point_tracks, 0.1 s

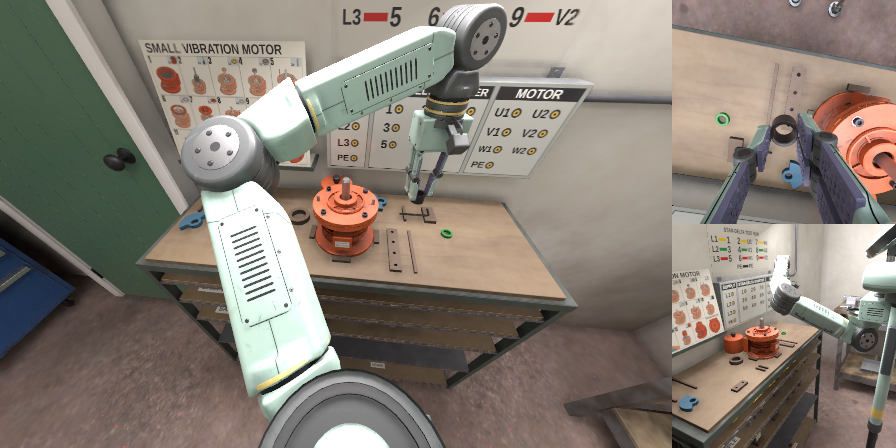R 181 -78 478, 0 73 68, -100 4 -4, 27. Base. Head 9 43. Camera 495, 0 -73 -68
0: (437.2, 129.2, 0.396)
1: (430.6, 185.9, 0.479)
2: (409.1, 186.7, 0.477)
base: (0.000, 0.000, 0.000)
head: (0.153, 0.754)

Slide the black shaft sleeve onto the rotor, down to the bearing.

0: (412.2, 115.1, 0.397)
1: (407.5, 174.2, 0.480)
2: (390.3, 174.8, 0.478)
